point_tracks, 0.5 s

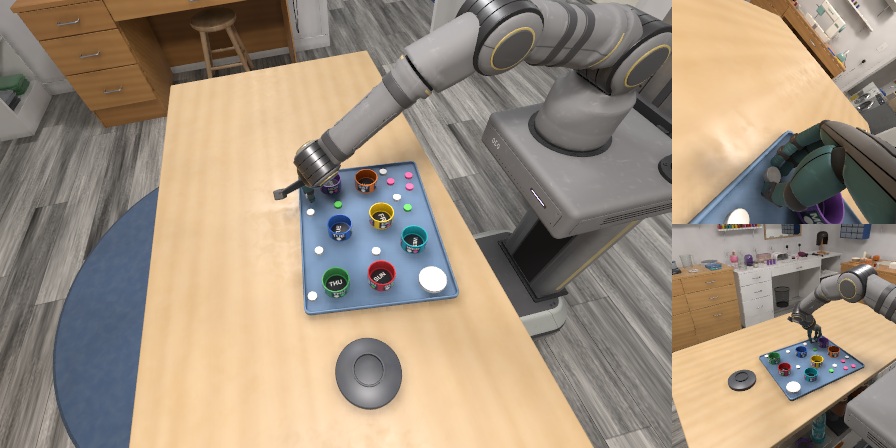R -61 -71 784, 6 59 81, -27 -77 58, 17, tips 13 24 104, 20 53 105, 5 53 105. Base. Camera 606, -6 -59 -81
0: (301.6, 153.5, 0.688)
1: (310.5, 198.2, 0.774)
2: (307.1, 186.9, 0.795)
3: (0.013, 0.024, 0.104)
4: (0.020, 0.053, 0.105)
5: (0.005, 0.053, 0.105)
base: (0.000, 0.000, 0.000)

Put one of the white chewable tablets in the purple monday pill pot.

0: (302.0, 154.7, 0.690)
1: (310.6, 198.3, 0.778)
2: (307.8, 189.0, 0.795)
3: (0.013, 0.027, 0.103)
4: (0.020, 0.050, 0.105)
5: (0.005, 0.051, 0.105)
